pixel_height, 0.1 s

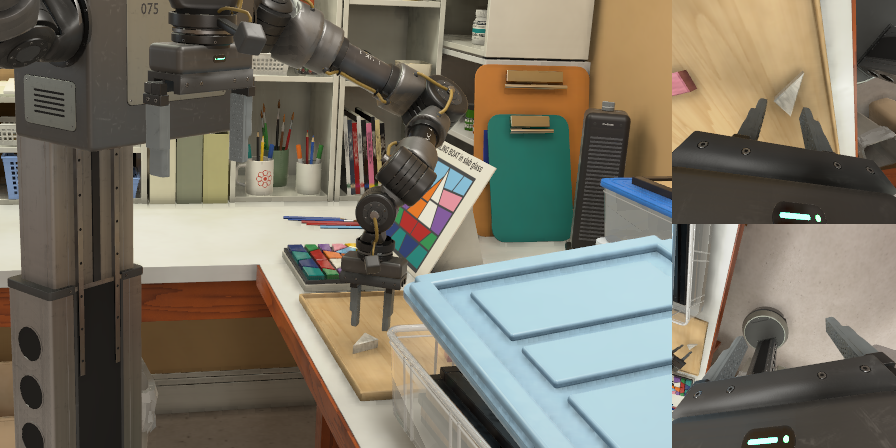R -135 205 1038, 0 100 0, -59 0 -81, 110. L 92 618 1679, 0 100 0, -95 0 32, 47. Base. Camera 673, 1 25 97, 100 -5 0

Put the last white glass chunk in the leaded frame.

R200156468 L369327042500500500500 B500500500
